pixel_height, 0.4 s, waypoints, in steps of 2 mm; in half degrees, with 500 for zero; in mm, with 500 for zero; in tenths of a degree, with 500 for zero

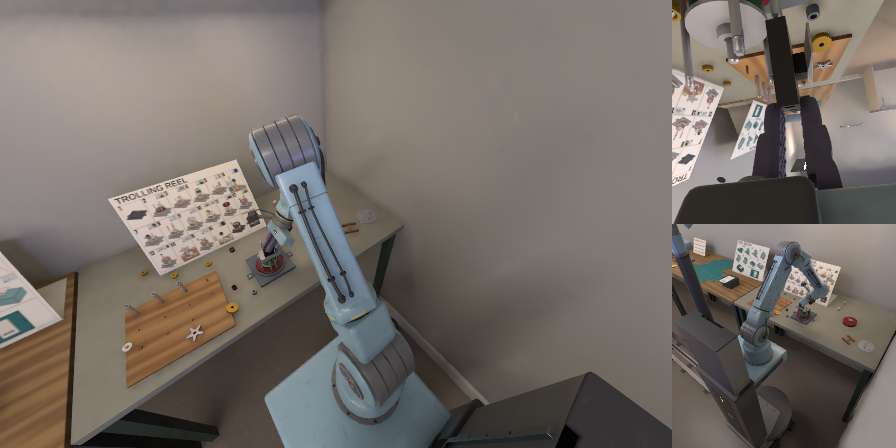R -227 567 479, -55 74 -40, 60 1 -80, 12. Base. Camera 1512, 0 70 72, 100 0 0

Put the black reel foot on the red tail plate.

R267247466500500501488
